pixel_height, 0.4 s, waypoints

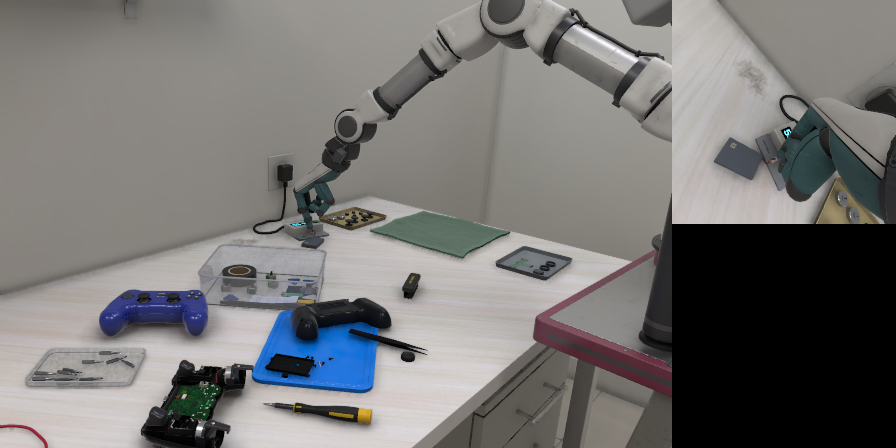R -34 392 1247, 14 99 -5, -92 14 36, 0, tips 21 44 80, 15 59 127, 6 44 74, -10 40 66. Camera 427, 1 30 95, 100 -4 0

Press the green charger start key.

R315212046500500500500t501500500i502491498m500500500r500500500
